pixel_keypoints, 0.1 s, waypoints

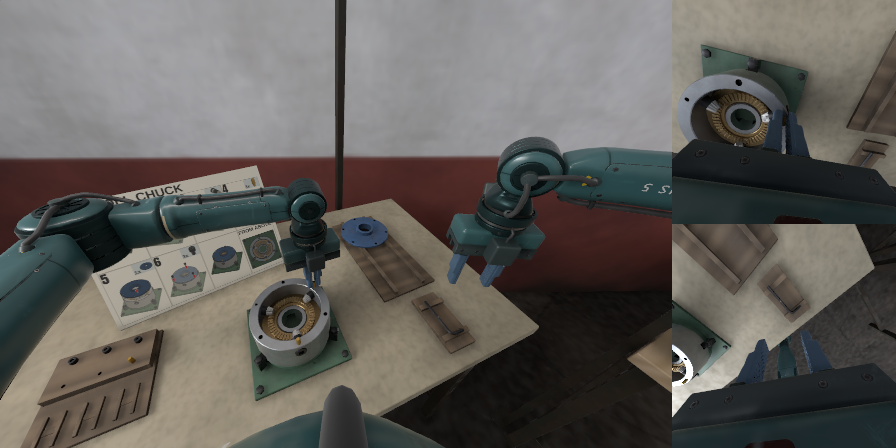R 240 95 408, 0 80 60, 99 7 -10, 46. L -51 126 511, 0 80 60, 93 -22 29, 7. Base. Camera 523, 0 -80 -60

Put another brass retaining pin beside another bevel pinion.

R660498502614576499650580502 L473523503484579505469587499
